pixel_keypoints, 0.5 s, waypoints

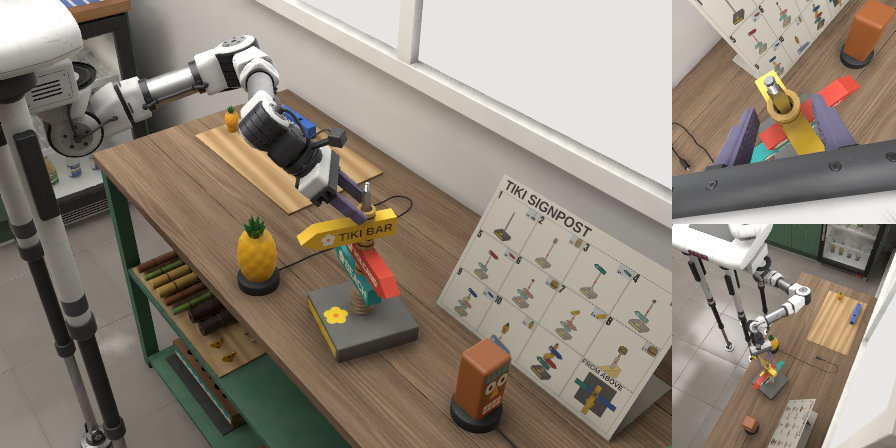R 41 -31 1258, 71 58 40, -5 61 -79, 55. Base. Camera 1035, 1 -79 -61

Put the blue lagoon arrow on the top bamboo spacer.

R444377534488413542495443548 B500499500
